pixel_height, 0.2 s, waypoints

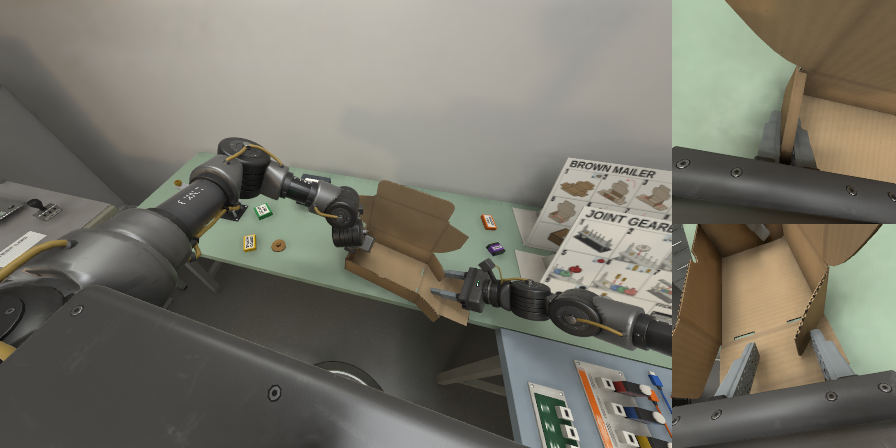R 312 636 288, -67 58 47, 57 0 82, 60. L 83 637 436, 25 86 45, 87 0 -49, 9. Base. Camera 664, 0 78 63, 100 0 0

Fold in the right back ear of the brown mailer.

R425280026500489500499 L359241016505499498491 B500500500
